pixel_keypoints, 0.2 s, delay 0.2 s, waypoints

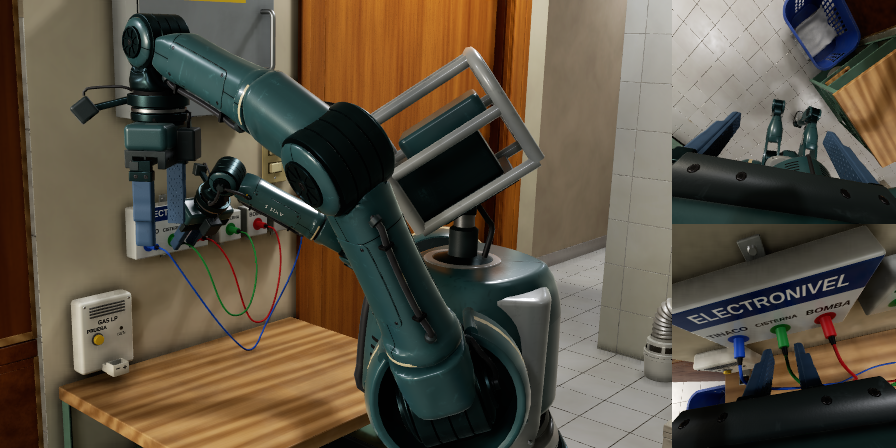R -313 37 1796, -50 61 61, 70 -13 70, 28. L -204 0 1021, -2 98 22, 10 -21 97, 110. Base. Camera 690, 2 -98 -21

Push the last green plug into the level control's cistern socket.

R391456474356514475375509475 L324345500 B500500500
